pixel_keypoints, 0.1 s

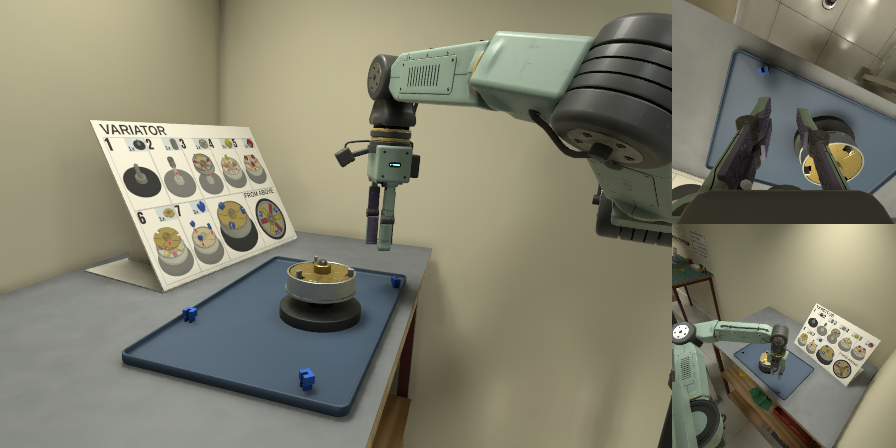R 75 20 702, -6 98 21, 11 22 -97, 29. Base. Camera 273, 5 -97 -22

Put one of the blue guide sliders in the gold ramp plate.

R565436551553533548565545554 B500500500
